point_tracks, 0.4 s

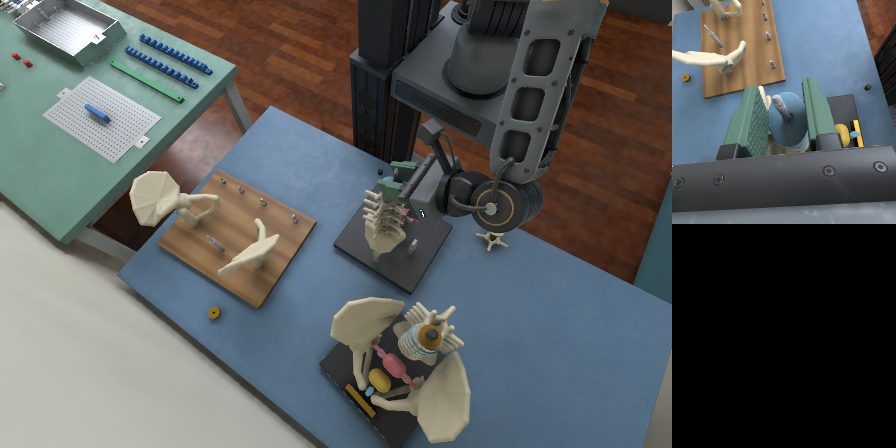R 98 -74 580, -67 -24 70, 58 -77 29, 31. Base. Camera 868, -7 -40 -91
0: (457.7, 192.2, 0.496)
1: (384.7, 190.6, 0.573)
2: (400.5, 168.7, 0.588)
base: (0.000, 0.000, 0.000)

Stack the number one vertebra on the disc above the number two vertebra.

0: (457.8, 191.9, 0.495)
1: (380.2, 196.4, 0.568)
2: (404.7, 162.8, 0.591)
